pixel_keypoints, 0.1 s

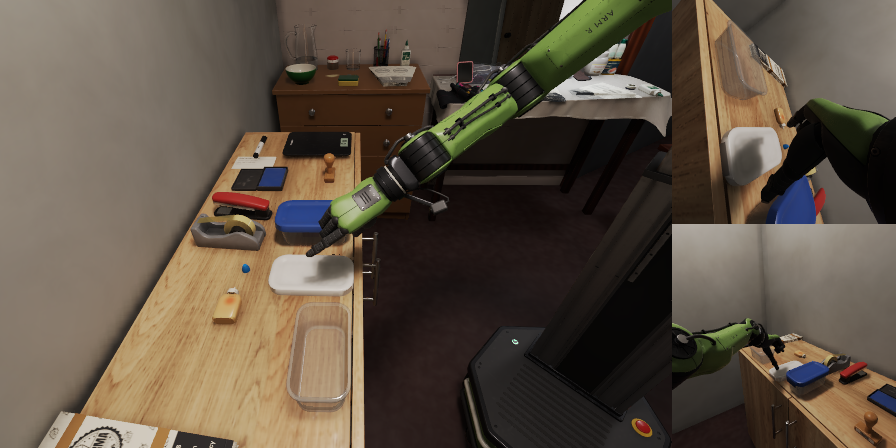R -2 34 646, -41 53 74, -73 29 -62, 72, tips 15 -12 123, 16 106 124, 6 43 74, -10 40 66. Camera 1327, -3 -77 -64

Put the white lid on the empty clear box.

R540497497517525501489560494t500500500i500500500m500500500r500500500
